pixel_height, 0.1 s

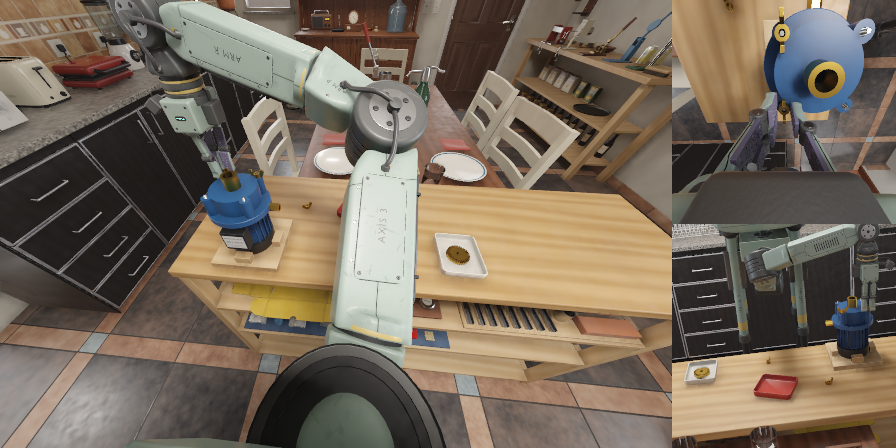R -257 274 430, 0 100 0, -13 0 -99, 17. Base. Head 5 47. Camera 489, 0 73 68, 100 0 0

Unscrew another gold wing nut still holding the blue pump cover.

R219166215500500500483 B500500500
